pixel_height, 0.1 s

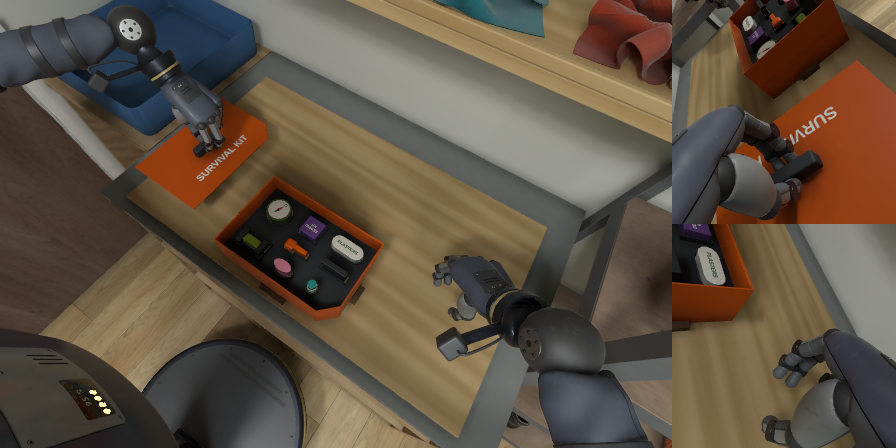R 212 543 147, 0 100 1, -16 0 99, 37, tips 14 21 124, 24 73 126, 6 73 125, -10 40 66, -21 39 60. L -251 562 478, 0 100 1, -83 0 57, 10, tips 15 -34 124, 24 -59 125, 7 -59 125, -10 -41 57, -22 -41 52. Base. Camera 642, 4 89 46, 100 -4 0

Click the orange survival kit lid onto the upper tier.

R448295099500500500501t500500500i500499500m500500500r500500500l500500500 L203133116500507500490t502482493i498508497m499508496r499499499l500500499 B500500500
